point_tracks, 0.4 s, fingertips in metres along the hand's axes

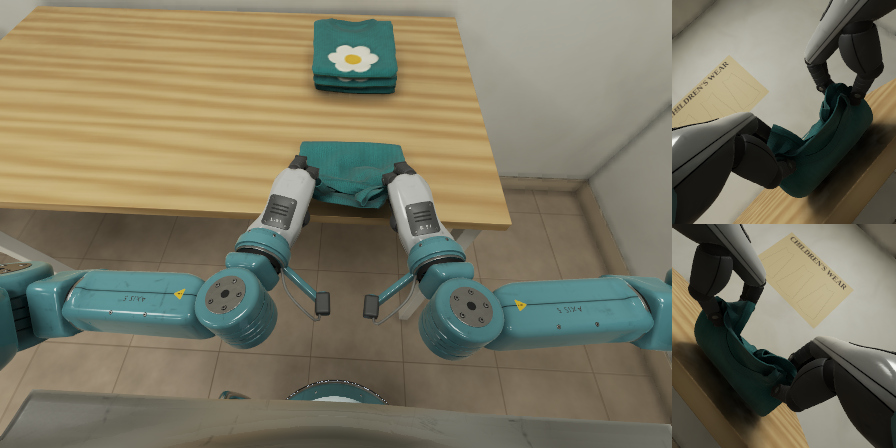R 89 -49 480, -3 -26 97, -15 -95 -26, 3, tips 16 40 123, 22 59 126, 5 59 126. L -44 -56 482, 11 -27 96, -22 93 28, 3, tips 16 -42 121, 20 -60 125, 3 -60 125. Base. Camera 1267, 0 -51 -86
0: (413.4, 208.3, 0.364)
1: (392.7, 199.1, 0.483)
2: (391.1, 184.4, 0.477)
3 thumb: (0.016, 0.040, 0.123)
4 index: (0.022, 0.059, 0.126)
5 middle: (0.005, 0.059, 0.126)
10: (287.3, 202.5, 0.367)
11: (305.7, 193.9, 0.485)
12: (308.5, 179.9, 0.478)
13 thumb: (0.016, -0.042, 0.121)
14 index: (0.020, -0.060, 0.125)
15 middle: (0.003, -0.060, 0.125)
base: (0.000, 0.000, 0.000)

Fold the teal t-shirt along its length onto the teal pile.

0: (420.7, 174.4, 0.340)
1: (396.3, 178.6, 0.459)
2: (394.8, 164.8, 0.455)
3 thumb: (0.020, 0.074, 0.104)
4 index: (0.019, 0.030, 0.112)
5 middle: (0.004, 0.042, 0.118)
10: (284.5, 168.2, 0.342)
11: (304.5, 173.3, 0.461)
12: (307.2, 160.0, 0.457)
13 thumb: (0.020, -0.071, 0.105)
14 index: (0.020, -0.033, 0.112)
15 middle: (0.004, -0.046, 0.118)
